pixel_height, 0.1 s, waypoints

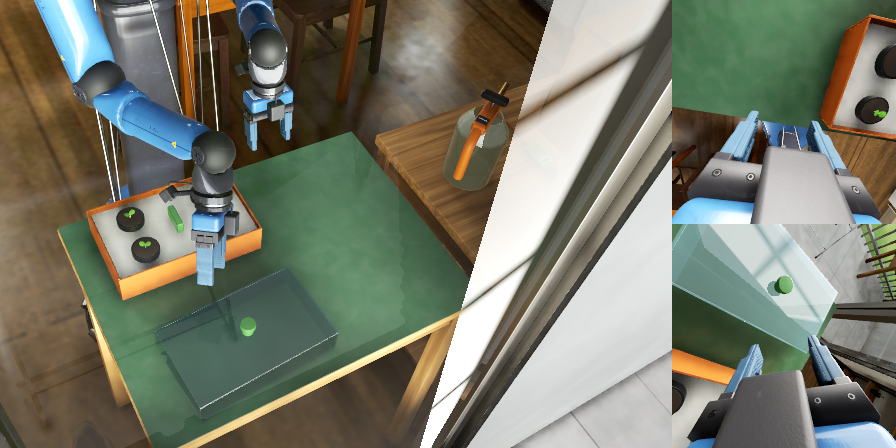R -97 1088 749, 3 86 -50, -18 -49 -85, 66. L -13 1098 1113, 6 99 -10, -86 0 -50, 70. Base. Camera 1239, 10 77 63, 99 -12 0

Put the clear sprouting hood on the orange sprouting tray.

R227284151513532473500 L267136141500500500500 B500500500
